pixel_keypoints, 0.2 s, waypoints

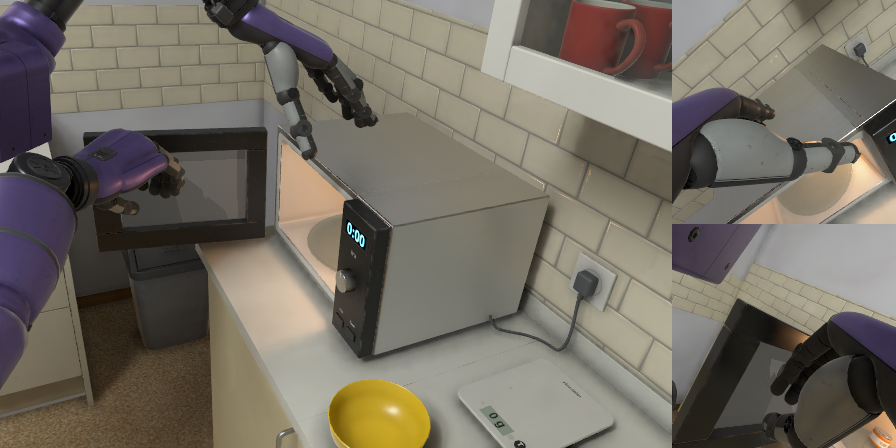R -405 -60 1195, 3 42 91, 41 -83 37, 29, tips 26 54 217, 36 109 219, 7 110 219, -21 110 213, -48 114 191. L -66 -168 1079, -1 86 52, -91 20 -36, 131, tips 123 -62 201, 42 -221 198, 7 -217 213, -24 -205 206, -52 -184 178. Camera 693, 8 -87 -49

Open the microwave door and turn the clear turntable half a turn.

R281410500296471499310438501t501499500i500500500m500500500r500499500l500500500 L462267500445367513481358487t476381429i505472474m501453469r493454467l483468470
